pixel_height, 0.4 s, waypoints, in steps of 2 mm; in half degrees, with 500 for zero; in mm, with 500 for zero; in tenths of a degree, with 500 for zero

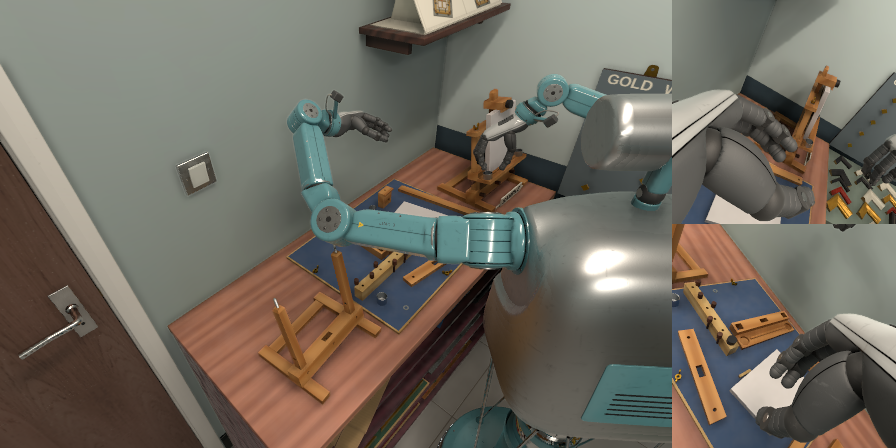R 394 582 923, -1 99 -16, -94 5 34, 30, tips 15 25 124, 24 70 126, 7 70 125. L 99 487 946, 88 42 -24, -20 -14 -97, 37, tips 15 -21 124, 24 -73 126, 7 -73 126. Base. Camera 1696, -4 64 77, 100 6 0

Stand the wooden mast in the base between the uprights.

R492164557500500500500t500500500i500500500m500500500 L383134605500500500500t500500500i500500500m500500500 B508464423
